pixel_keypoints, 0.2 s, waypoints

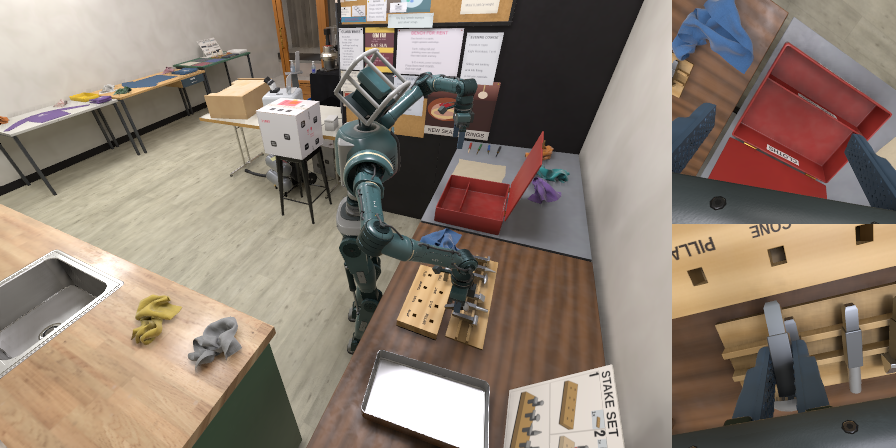R 416 283 1102, 12 81 58, 46 -56 69, 16. L 511 -354 1355, 7 79 61, 14 -61 78, 110. Base. Camera 1005, -7 -79 -61

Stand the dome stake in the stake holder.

R616578515618619513619613503 L625330500
